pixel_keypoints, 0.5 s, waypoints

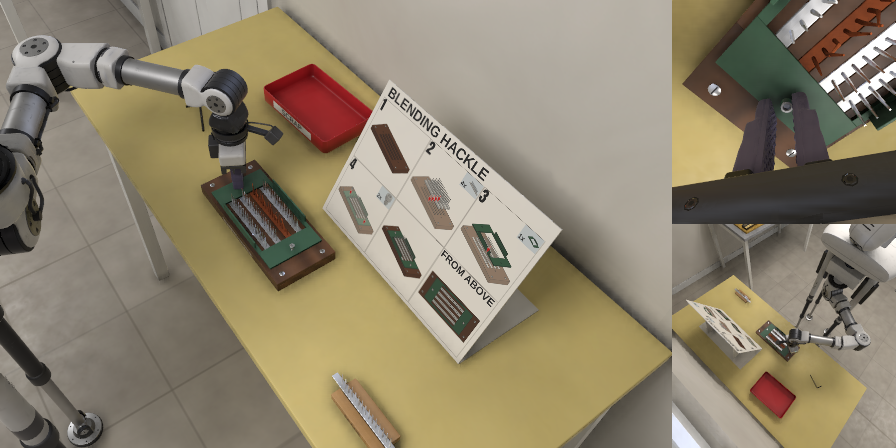R -199 -91 1317, -1 63 77, 9 77 -63, 15. Base. Camera 1008, 0 -63 -78

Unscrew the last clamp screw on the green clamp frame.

R393372495400429495400444498 B500500501
